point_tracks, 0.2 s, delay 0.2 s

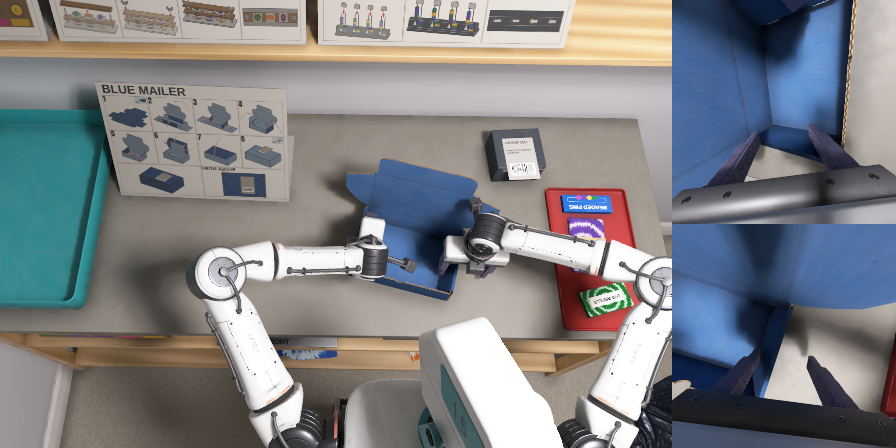R 293 107 1347, 1 35 94, 100 8 -4, 85. L 70 28 1362, 1 -15 99, -16 97 15, 88. Base. Camera 2127, 1 -39 -92
0: (472.5, 253.7, 1.235)
1: (438.8, 267.4, 1.350)
2: (484.6, 271.2, 1.345)
10: (367.0, 244.8, 1.243)
11: (360.8, 257.5, 1.370)
12: (368.8, 212.4, 1.353)
base: (0.000, 0.000, 0.000)

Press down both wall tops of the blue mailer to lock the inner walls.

0: (468.8, 253.4, 1.210)
1: (439.2, 268.2, 1.329)
2: (482.7, 249.1, 1.328)
10: (365.9, 244.7, 1.254)
11: (359.7, 259.8, 1.379)
12: (367.2, 215.0, 1.368)
